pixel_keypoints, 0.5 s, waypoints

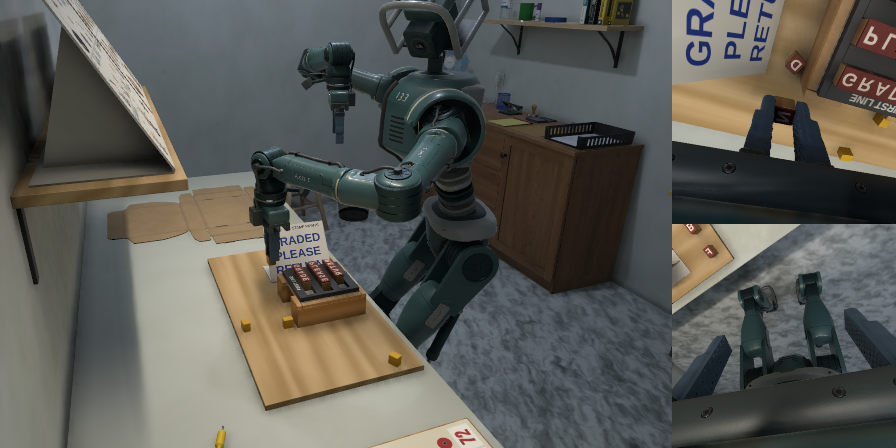R 5 -248 1470, -1 92 38, -7 -38 92, 110. L -142 66 1198, -2 92 38, 42 35 -83, 19. Base. Camera 628, 1 -92 -39

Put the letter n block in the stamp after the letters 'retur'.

R501298500503373500499357500 L480457441477540447484533439
